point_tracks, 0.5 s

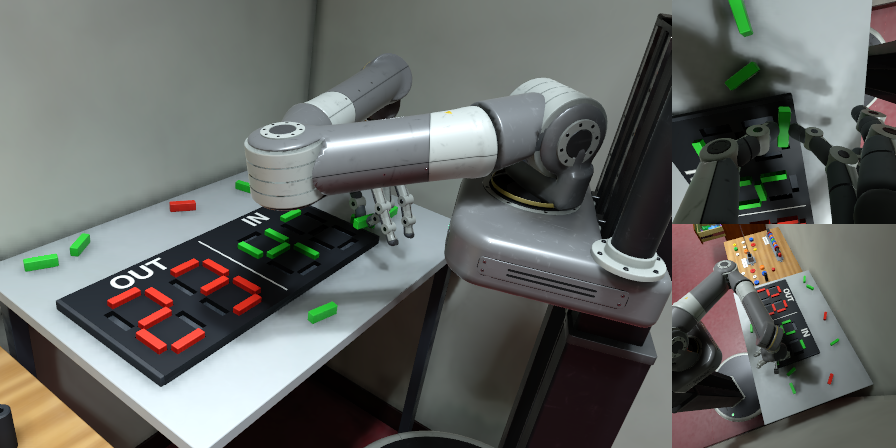R 64 -22 1229, -9 88 46, 64 41 -65, 10, tips 0 -18 175, 30 95 176, 0 16 177, -30 108 170. Camera 1439, 11 -87 -48
0: (372.7, 158.7, 1.173)
1: (360.7, 209.6, 1.239)
2: (370.6, 215.4, 1.219)
3: (0.000, -0.018, 0.175)
4: (0.030, 0.095, 0.176)
5: (0.000, 0.016, 0.177)
6: (-0.030, 0.108, 0.170)

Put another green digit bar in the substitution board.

0: (357.2, 170.8, 1.154)
1: (346.6, 223.0, 1.215)
2: (354.5, 226.5, 1.205)
3: (0.000, -0.007, 0.171)
5: (0.000, -0.001, 0.170)
